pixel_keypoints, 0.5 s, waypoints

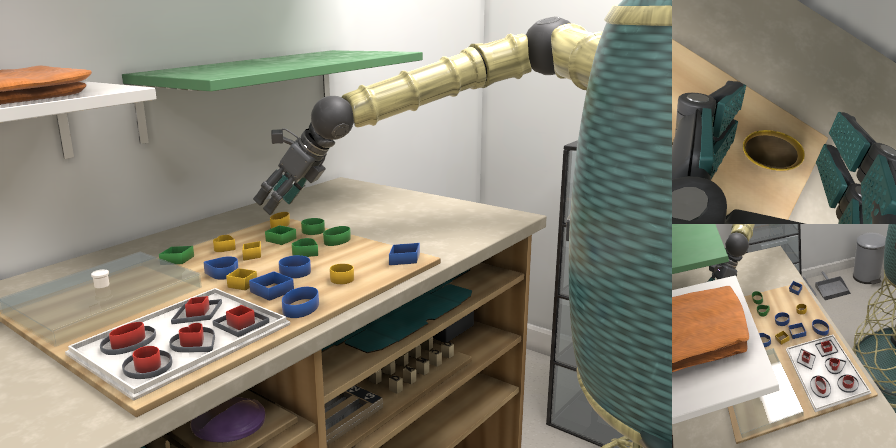R -131 -58 1460, -54 67 51, 43 -30 85, 72. Camera 469, -4 -95 -31

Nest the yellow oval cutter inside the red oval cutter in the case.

R468416505430483504450465504
